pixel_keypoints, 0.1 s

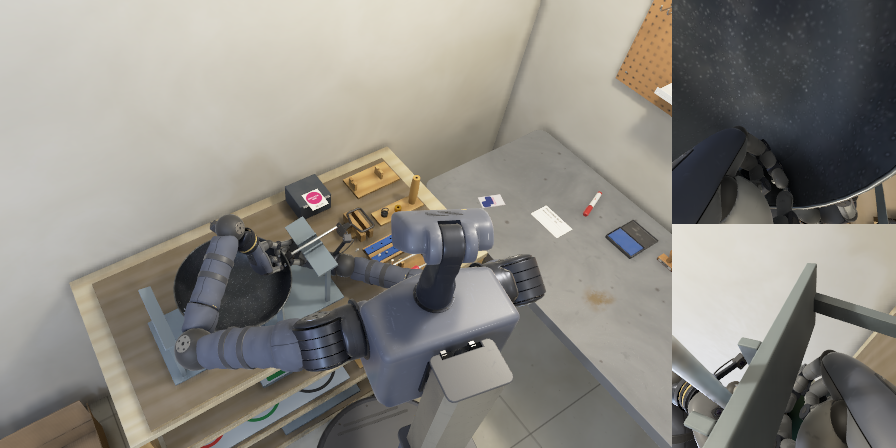R -163 93 1583, -64 21 -74, -69 -60 42, 0, tips 17 36 106, 19 54 108, 6 44 65, -10 42 58, -21 41 53. L -156 92 1579, 68 -9 73, 9 -97 -20, 0, tips 17 -35 106, 19 -54 108, 7 -44 72, -10 -40 65, -21 -39 58. Base. Camera 1478, 2 -62 -78

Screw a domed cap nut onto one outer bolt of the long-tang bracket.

R470532499444550499440544499t501504499i501498498m500500500r500500500l500500499 L411556500t501495498i501506497m500500497r500500497l500500498 B500500500
